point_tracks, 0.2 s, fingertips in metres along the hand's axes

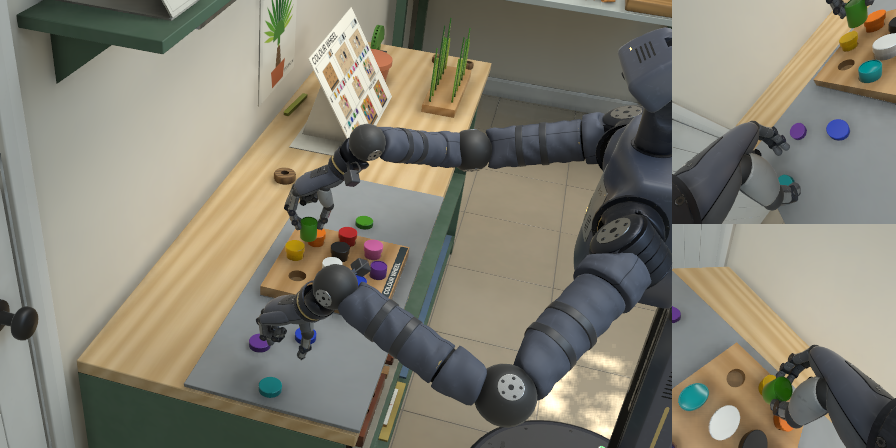R -56 -3 1766, -6 83 55, -99 -11 6, 27, tips 15 26 124, 24 68 125, 5 68 125, -10 43 56, -22 42 51. L -87 217 1521, -6 83 56, 80 38 -47, 49, tips 15 -15 124, 23 -79 126, 6 -79 125, -10 -40 66, -22 -39 60. Base. Camera 1111, 7 -83 -55
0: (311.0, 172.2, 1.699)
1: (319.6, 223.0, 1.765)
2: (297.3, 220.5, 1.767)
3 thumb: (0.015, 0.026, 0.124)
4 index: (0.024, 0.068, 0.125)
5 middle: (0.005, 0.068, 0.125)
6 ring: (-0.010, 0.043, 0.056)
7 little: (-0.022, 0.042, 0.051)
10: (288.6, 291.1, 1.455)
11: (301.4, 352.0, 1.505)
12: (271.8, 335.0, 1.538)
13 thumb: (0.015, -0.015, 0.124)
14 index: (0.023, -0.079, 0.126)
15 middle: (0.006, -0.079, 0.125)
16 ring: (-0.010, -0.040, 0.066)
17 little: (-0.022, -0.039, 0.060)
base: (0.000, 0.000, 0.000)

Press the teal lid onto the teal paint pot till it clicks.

0: (303.4, 190.2, 1.680)
1: (308.5, 240.6, 1.746)
2: (292.9, 238.7, 1.748)
3 thumb: (0.019, 0.057, 0.113)
4 index: (0.021, 0.051, 0.120)
5 middle: (0.005, 0.053, 0.119)
7 little: (-0.021, 0.041, 0.052)
10: (277.7, 303.6, 1.435)
11: (290.9, 365.1, 1.485)
12: (260.9, 347.4, 1.517)
13 thumb: (0.015, -0.014, 0.124)
17 little: (-0.021, -0.039, 0.060)
